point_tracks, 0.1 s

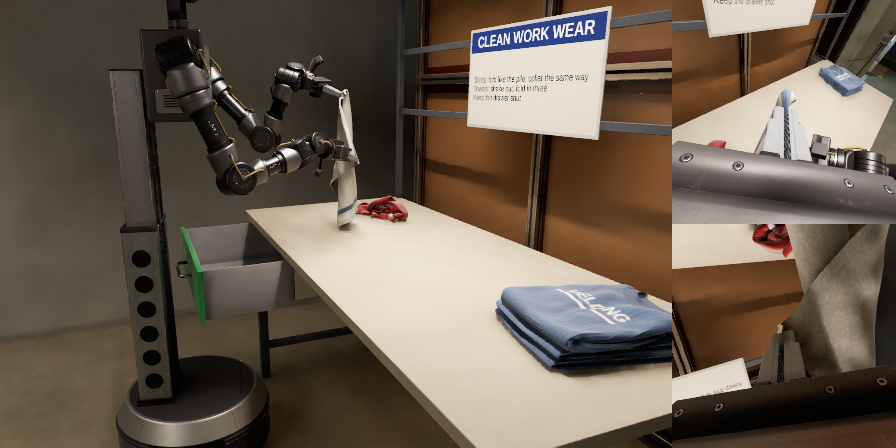R 62 -236 1941, 68 13 72, -71 -17 69, 3. L 10 -473 1959, 80 46 -38, -52 21 -83, 3. Base. Camera 1340, -1 -97 -24
0: (329.4, 150.1, 1.854)
1: (354.4, 158.0, 1.933)
2: (349.8, 157.5, 1.949)
10: (311.9, 81.6, 2.005)
11: (336.2, 93.3, 1.949)
12: (339.4, 93.2, 1.969)
base: (0.000, 0.000, 0.000)

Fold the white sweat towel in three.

0: (329.5, 147.4, 1.848)
1: (354.7, 155.5, 1.926)
2: (350.6, 155.5, 1.940)
10: (311.1, 81.1, 2.005)
11: (336.3, 92.5, 1.954)
12: (338.8, 92.8, 1.971)
